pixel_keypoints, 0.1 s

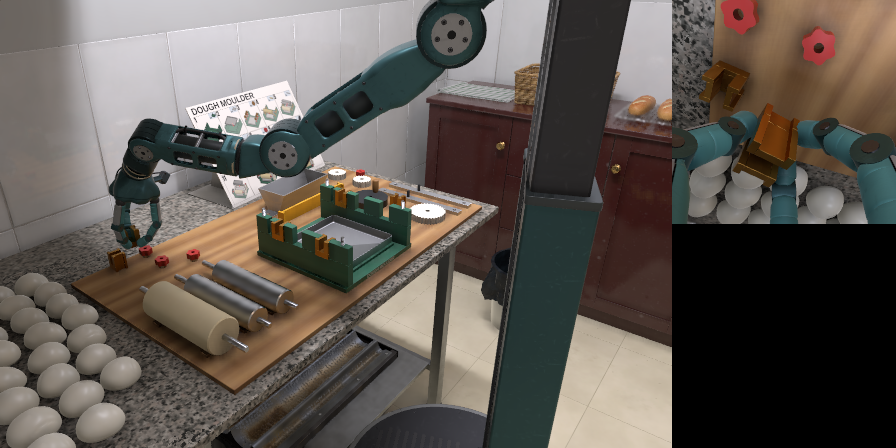R -429 32 1170, -16 93 34, 61 36 -71, 24, tips 0 -30 155, 14 8 153, -13 7 154. Base. Camera 644, -1 -90 -44

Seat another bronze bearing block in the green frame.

R298429493294506489298514498t500527489i499500499m507496497 B500500500
